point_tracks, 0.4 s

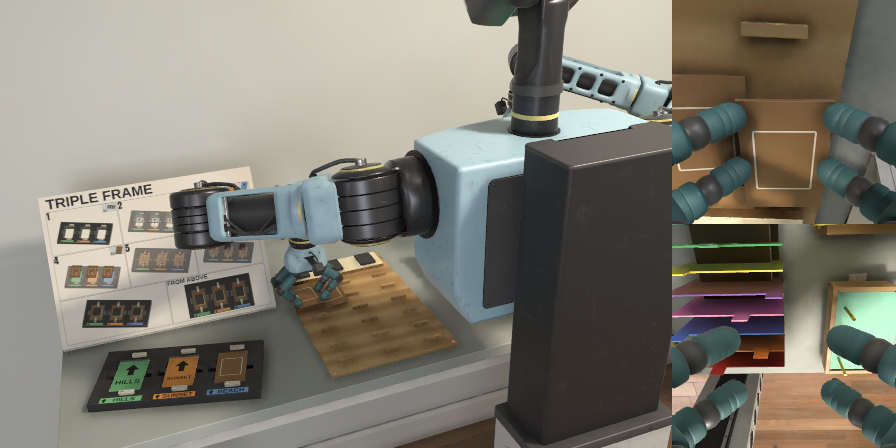R 370 -108 1328, 5 90 42, 95 -18 27, 45, tips 19 -30 115, 19 30 115, -19 30 115, -19 -30 115. L -57 159 1360, 5 90 42, -93 20 -31, 39, tips 19 28 113, 19 -27 113, -19 -27 113, -19 28 113. Base. Camera 726, -5 -90 -42
0: (521.7, 112.3, 1.278)
1: (503.4, 172.4, 1.320)
2: (531.1, 167.5, 1.337)
3: (0.019, -0.030, 0.115)
4: (0.019, 0.030, 0.115)
5: (-0.019, 0.030, 0.115)
6: (-0.019, -0.030, 0.115)
10: (303.4, 248.0, 1.309)
11: (294.2, 302.7, 1.351)
12: (321.0, 296.0, 1.369)
13: (0.019, 0.028, 0.113)
14: (0.019, -0.027, 0.113)
15: (-0.019, -0.027, 0.113)
16: (-0.019, 0.028, 0.113)
base: (0.000, 0.000, 0.000)

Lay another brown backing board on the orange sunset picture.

0: (521.9, 112.2, 1.277)
1: (503.6, 172.4, 1.319)
2: (531.3, 167.5, 1.336)
5: (-0.019, 0.031, 0.115)
6: (-0.019, -0.030, 0.114)
10: (301.7, 234.2, 1.286)
11: (296.0, 289.5, 1.329)
12: (316.3, 284.5, 1.343)
13: (0.019, 0.026, 0.112)
14: (0.019, -0.024, 0.112)
15: (-0.019, -0.023, 0.112)
16: (-0.019, 0.023, 0.112)
